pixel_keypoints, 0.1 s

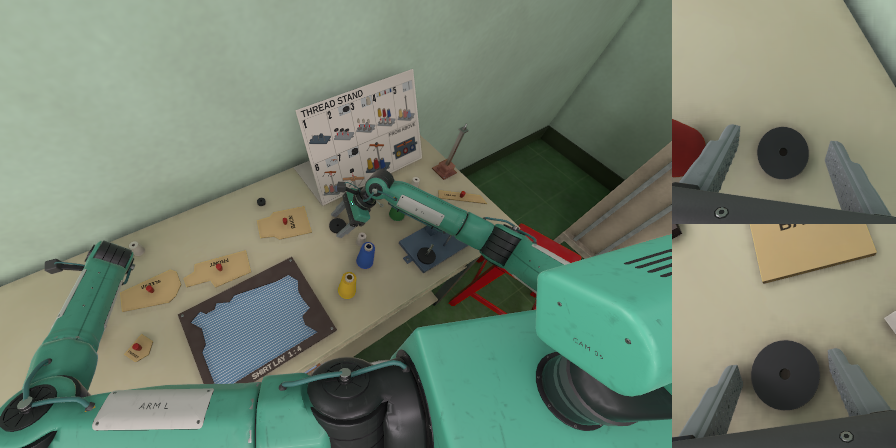R 7 -1 1076, -57 54 61, -21 -82 53, 73. L -646 172 858, -67 44 59, -5 -83 56, 73. Base. Camera 913, 5 -55 -83

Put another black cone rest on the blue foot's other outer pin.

R524466500503511507499486493 L265573500 B500500500
